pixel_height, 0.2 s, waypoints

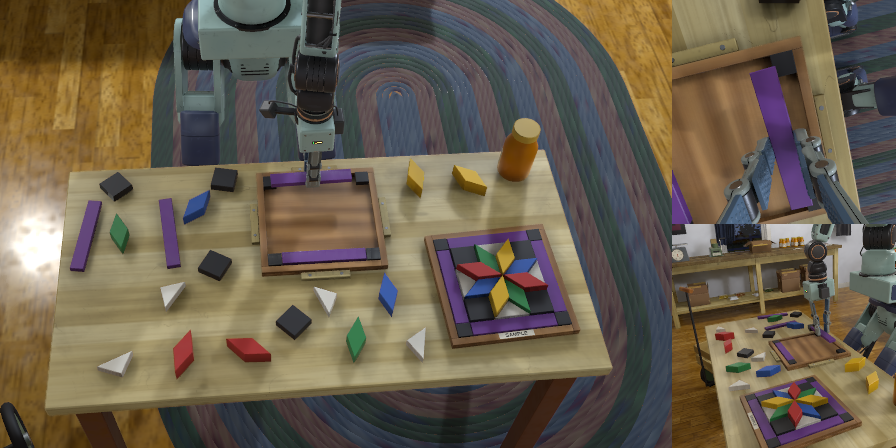R 11 1265 1023, -1 100 6, -12 -6 99, 24. Base. Camera 1334, 4 81 58, 100 -4 0

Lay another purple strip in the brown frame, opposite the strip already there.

R315167057501502501494 B500500500
